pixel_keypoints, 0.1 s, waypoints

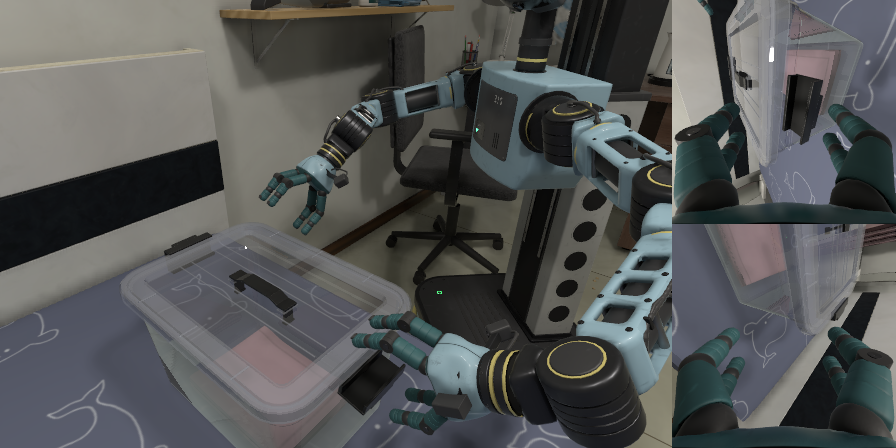R -103 -25 880, -62 78 -10, -55 -52 -66, 92, tips 19 -54 131, 19 54 131, -19 54 131, -19 -55 131. L 65 176 515, -66 17 73, 43 89 18, 92, tips 19 54 131, 19 -54 131, -19 -54 131, -19 54 131. Camera 833, 0 -88 -47

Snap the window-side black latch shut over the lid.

R486422496464508498430462491t500501500i500501500m500501500r500500500 L636741516565781508533668522t500500500i500500500m500500500r500500500
